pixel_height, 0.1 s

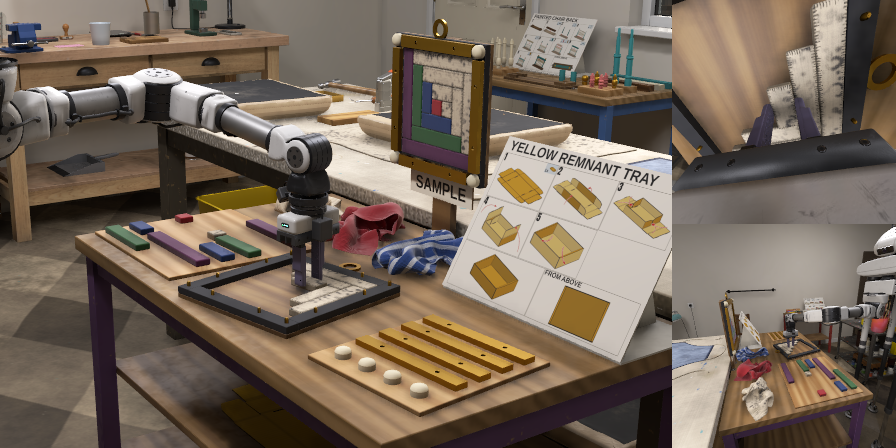R -46 607 1753, 0 100 1, 69 0 72, 31. Base. Camera 642, 0 28 96, 100 0 0

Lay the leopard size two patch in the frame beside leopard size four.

R308275035500500500515
